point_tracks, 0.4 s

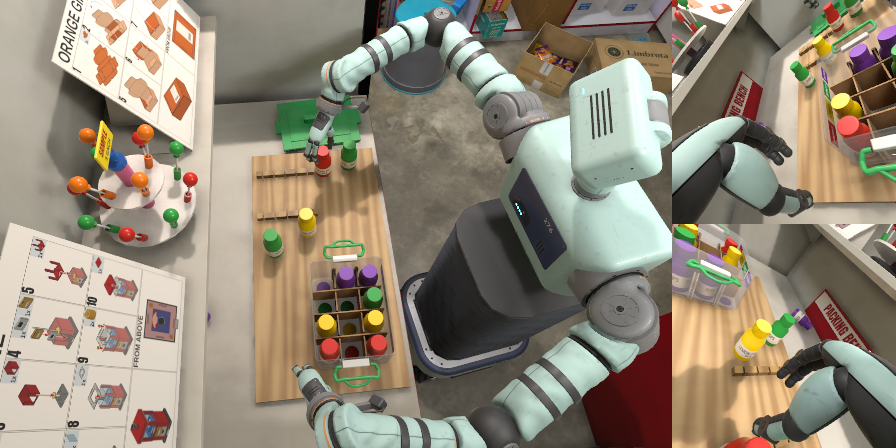R -36 -188 1142, 5 53 85, -64 67 -38, 46, tips 13 10 105, 18 69 106, 3 69 106. L -41 317 840, -1 44 90, 62 71 -34, 40, tips 12 -13 105, 18 -65 106, 4 -66 105. Base. Camera 1109, 1 -44 -90
0: (317.6, 118.6, 1.040)
1: (329.5, 144.3, 1.154)
2: (313.0, 159.5, 1.129)
3: (0.013, 0.010, 0.105)
4: (0.018, 0.069, 0.106)
5: (0.003, 0.069, 0.106)
10: (311.6, 379.3, 0.732)
11: (323.2, 399.4, 0.830)
12: (304.5, 373.7, 0.850)
13: (0.012, -0.013, 0.105)
14: (0.018, -0.065, 0.106)
15: (0.004, -0.066, 0.105)
base: (0.000, 0.000, 0.000)

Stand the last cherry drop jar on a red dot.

0: (315.5, 111.8, 1.086)
1: (330.4, 138.5, 1.196)
2: (311.4, 151.3, 1.176)
3: (0.013, 0.009, 0.105)
10: (311.7, 379.2, 0.732)
11: (323.2, 399.4, 0.830)
12: (304.5, 373.6, 0.850)
13: (0.013, -0.012, 0.105)
